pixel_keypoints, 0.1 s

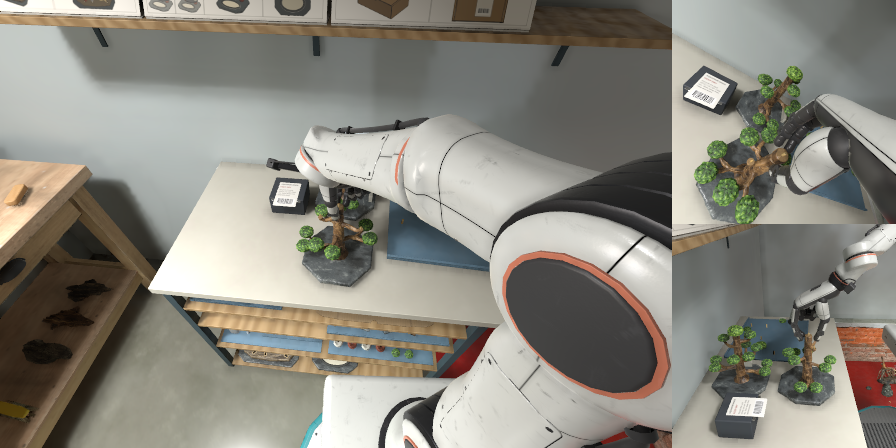R 7 -44 777, 0 65 76, 31 -72 62, 31, tips 21 40 177, 34 93 178, 9 93 178, -14 57 94, -30 55 85. Base. Camera 786, 0 -65 -76

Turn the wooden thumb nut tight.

R502419499499481503505464496t500503500i500495500m500497500r500500499l500500500 B500500500
